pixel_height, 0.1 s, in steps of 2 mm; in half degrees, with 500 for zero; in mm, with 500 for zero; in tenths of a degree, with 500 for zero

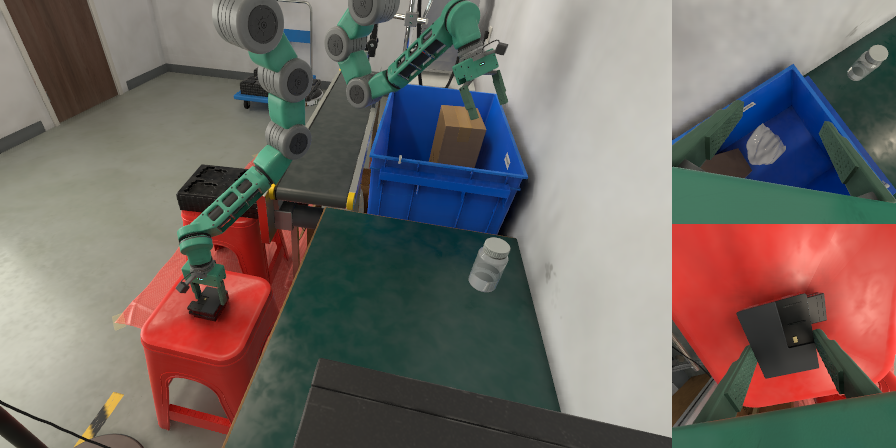R -354 900 738, 0 100 0, -97 0 23, 73. L 436 359 987, 44 82 -37, -83 21 -52, 104. Base. Camera 1440, 2 62 78, 100 -4 0

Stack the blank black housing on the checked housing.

R211298269500500500531 L488106540 B500500500
